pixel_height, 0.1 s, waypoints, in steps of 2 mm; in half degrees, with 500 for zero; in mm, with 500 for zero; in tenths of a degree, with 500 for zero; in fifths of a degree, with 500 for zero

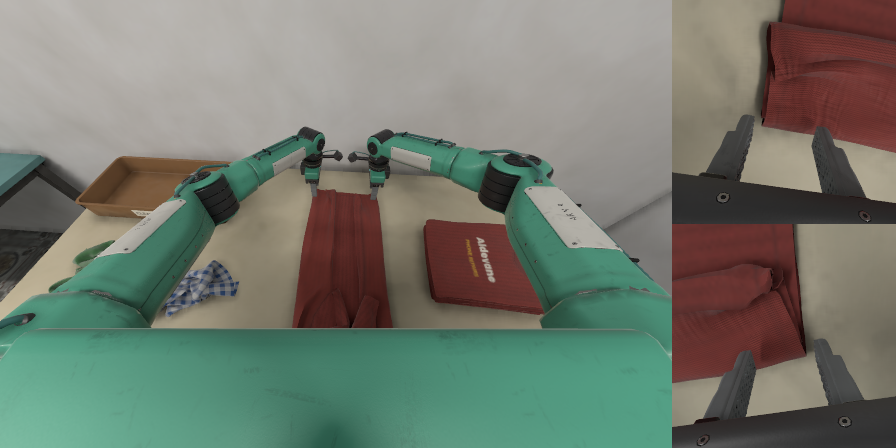R 144 640 601, 0 100 -3, 5 3 100, 50. L -82 644 621, -1 100 -4, -4 -4 -100, 50. Base. Head 0 55. Camera 1485, 0 82 57, 100 0 0

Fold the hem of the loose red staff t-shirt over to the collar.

R372192419496501500500 L315188418496502500500 B500500500
